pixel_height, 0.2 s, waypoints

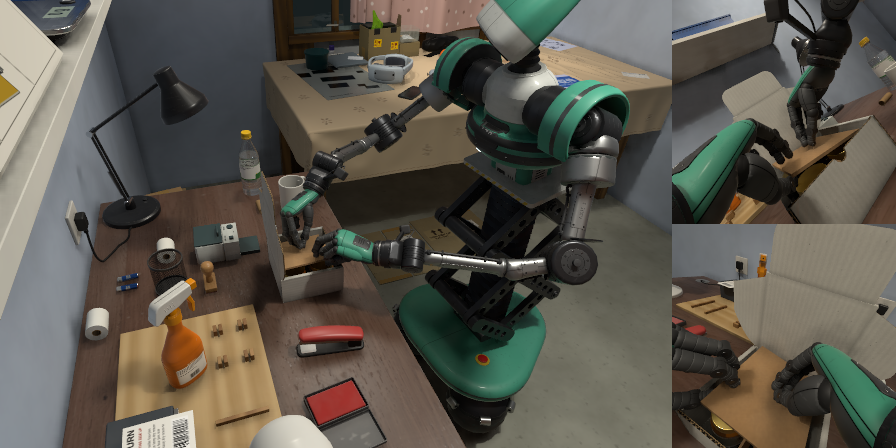R -88 728 928, 8 88 -46, -87 -17 -46, 0, tips 15 42 124, 24 51 125, 6 50 125, -10 41 60, -21 41 55. L -26 724 871, -69 70 19, 67 72 -18, 21, tips 15 -28 125, 23 -64 125, 6 -65 126, -10 -40 66, -21 -39 59. Base. Camera 821, 0 58 81, 100 0 0

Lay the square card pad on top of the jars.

R299243092500500500500t500504499i499498499m500498499r500500500l500499500 L328257102499500497499t500498500i500500500m500500500r500500499l501500500 B500500500
